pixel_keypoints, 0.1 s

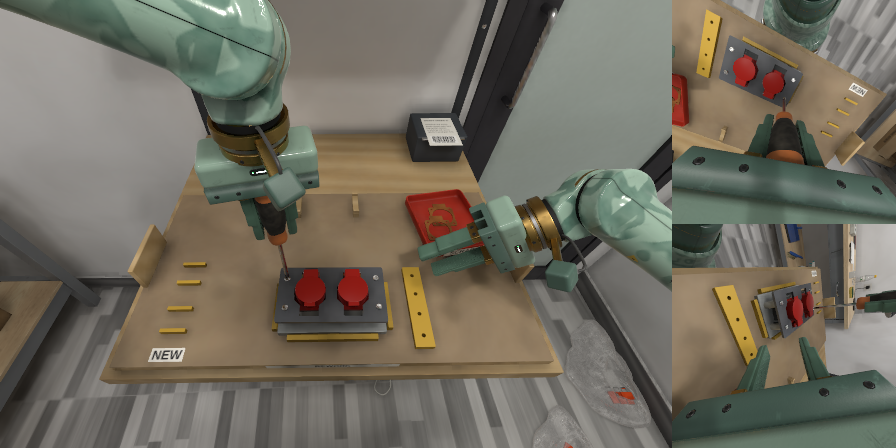R 144 53 452, -82 38 43, -57 -51 -64, 42. L -76 2 383, 0 64 77, -97 18 -14, 29. Base. Head 0 50. Camera 500, 0 -64 -77

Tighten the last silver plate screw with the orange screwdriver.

R683508502604565501588538502 L420387516432508515446500510 B500500500
